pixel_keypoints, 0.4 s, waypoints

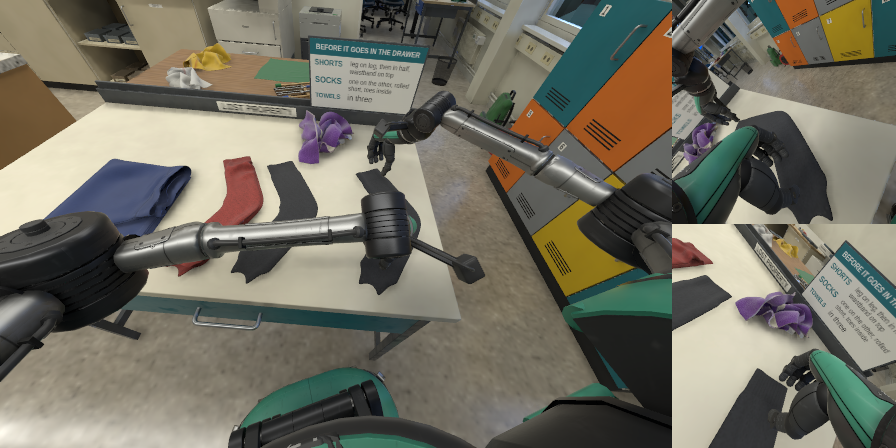R 120 -166 634, -6 62 79, -41 -73 54, 42, tips 15 18 124, 21 75 125, 4 76 125, -13 76 122, -27 78 109. L 110 61 457, -6 62 78, -52 65 -55, 41, tips 15 -19 124, 21 -75 125, 4 -75 126, -13 -76 121, -28 -78 109. Base. Head -17 41. Camera 1225, 5 -61 -79

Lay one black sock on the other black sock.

R543370561540434557531418548t500500500i500500500m500500500r500500500l500500500 L559512569538579554550544556t500500500i500500500m500500500r500500500l500500500 B500499500
